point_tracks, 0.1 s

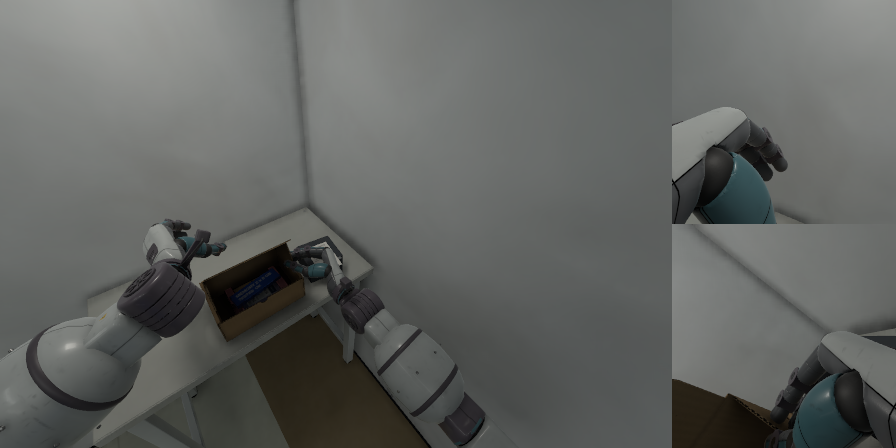R -124 103 771, -97 -9 22, 23 -63 74, 10, tips 24 39 154, 30 68 155, 5 70 154. L -315 34 619, 15 -5 99, 91 40 -12, 80, tips 21 -8 153, 30 -108 155, 6 -108 154. Base. Camera 710, 0 -76 -65
0: (332.3, 263.5, 0.745)
1: (290.5, 262.2, 0.760)
2: (294.0, 254.7, 0.783)
3: (0.024, 0.039, 0.154)
4: (0.030, 0.068, 0.155)
5: (0.005, 0.070, 0.154)
10: (158.2, 244.0, 0.501)
11: (218.0, 246.3, 0.614)
12: (181.5, 228.8, 0.625)
13: (0.021, -0.008, 0.153)
14: (0.030, -0.108, 0.155)
15: (0.006, -0.108, 0.154)
base: (0.000, 0.000, 0.000)

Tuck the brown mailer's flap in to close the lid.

0: (332.4, 263.2, 0.747)
1: (291.1, 261.0, 0.765)
2: (293.4, 255.9, 0.780)
3: (0.020, 0.051, 0.151)
4: (0.029, 0.059, 0.152)
5: (0.006, 0.068, 0.153)
10: (181.9, 236.2, 0.502)
11: (236.7, 244.4, 0.614)
12: (201.2, 225.1, 0.628)
13: (0.021, -0.008, 0.154)
